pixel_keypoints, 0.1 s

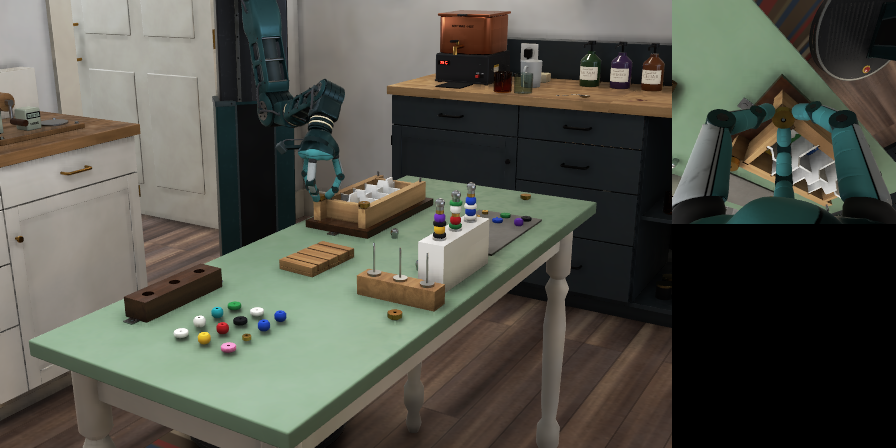R -40 -74 2098, 1 95 31, 35 -29 89, 24, tips 0 -21 151, 17 10 151, -18 10 151. Base. Camera 644, -2 -95 -30

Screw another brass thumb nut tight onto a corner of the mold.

R482382500483458497482449502t500499500i500500501m499500500
